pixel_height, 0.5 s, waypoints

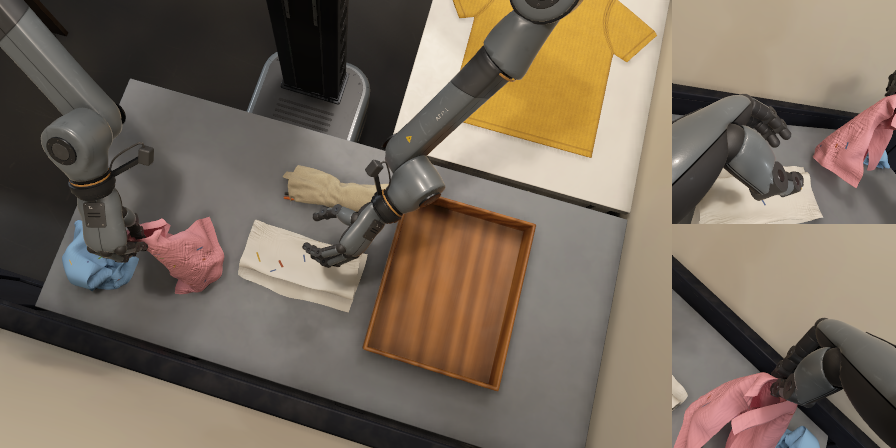R -350 865 144, 9 99 -9, -5 -9 -100, 0, tips 17 35 125, 24 51 125, 6 50 126, -13 48 121. L -40 938 177, -80 57 16, 20 0 98, 45, tips 17 -16 123, 26 -77 124, 6 -77 124, -15 -78 121. Base. Camera 1165, 0 98 20, 100 0 0

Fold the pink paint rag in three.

R136218393503500500500t503530487i498482492m500489494r499501500 L315232228500500500501t500500500i500500500m500500500r500500500 B500500500
